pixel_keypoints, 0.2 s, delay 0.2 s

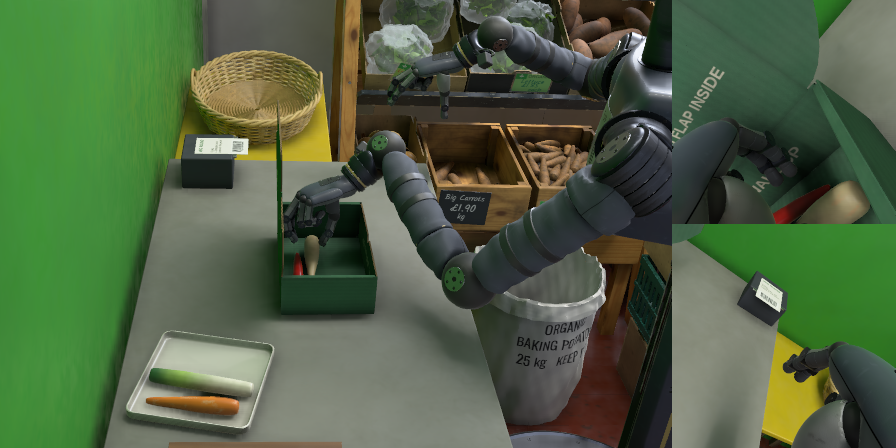R 178 -254 1911, -26 81 52, -96 -26 -6, 96, tips 15 -12 123, 23 106 124, 6 107 126, -10 40 66, -21 39 60. L -54 24 1679, -23 94 27, 96 17 21, 41, tips 17 -16 125, 24 -72 126, 7 -72 125, -10 -40 65, -21 -39 59. Base. Camera 954, 5 -85 -52

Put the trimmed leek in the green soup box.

R598248500t500501500i500500500m500499500r500500500l500500500 L499397450496497448467485455t499495500i500500500m500500500r500500501l500500500 B500500500
